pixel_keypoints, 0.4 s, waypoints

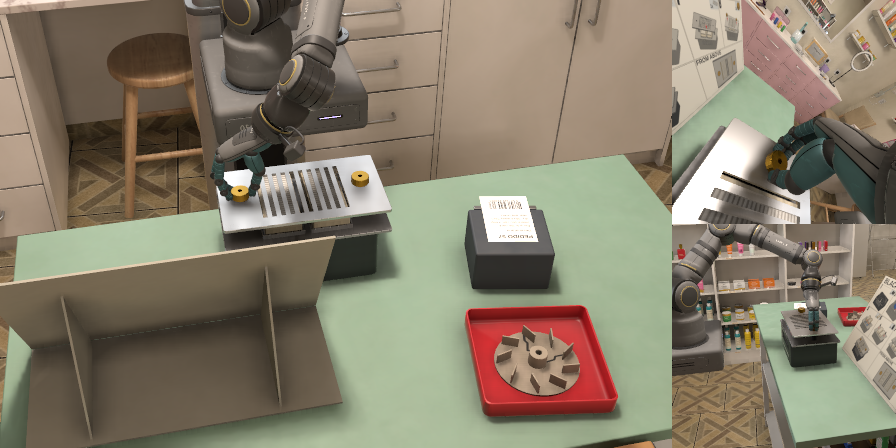R -146 -50 1365, 0 77 64, -100 -6 7, 19, tips 10 23 104, 21 55 105, 5 55 105. Base. Camera 1748, 0 -77 -64

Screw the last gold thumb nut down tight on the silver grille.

R398351499419450500390448499t500499500i500501500m500501500 B500500500
